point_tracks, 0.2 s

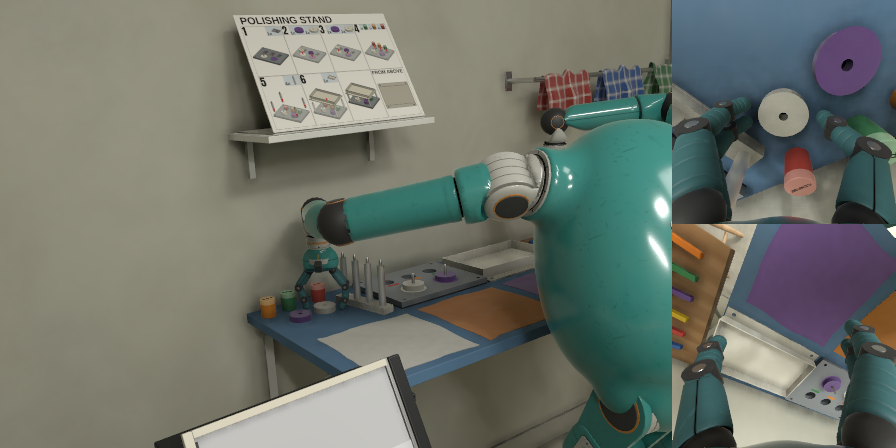R 587 -39 1758, 7 98 21, -39 22 -89, 126, tips 0 -75 146, 12 74 147, -12 74 147. L -30 199 1645, 8 97 21, -99 6 10, 72, tips 0 45 145, 12 -44 147, -12 -44 147. Base. Camera 558, -7 -97 -21
0: (553.8, 164.0, 1.734)
1: (556.4, 203.4, 1.824)
2: (551.2, 214.2, 1.693)
3: (0.000, -0.075, 0.146)
4: (0.012, 0.074, 0.147)
5: (-0.012, 0.074, 0.147)
10: (319.0, 256.2, 1.620)
11: (305.0, 303.2, 1.649)
12: (341.4, 301.4, 1.640)
13: (0.000, 0.045, 0.145)
14: (0.012, -0.044, 0.147)
15: (-0.012, -0.044, 0.147)
base: (0.000, 0.000, 0.000)

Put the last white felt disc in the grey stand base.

0: (553.7, 164.0, 1.734)
1: (556.3, 203.3, 1.823)
2: (551.1, 214.1, 1.693)
10: (319.0, 256.2, 1.619)
11: (306.9, 303.1, 1.649)
12: (339.4, 301.5, 1.641)
13: (0.000, 0.040, 0.145)
14: (0.012, -0.039, 0.147)
15: (-0.012, -0.039, 0.147)
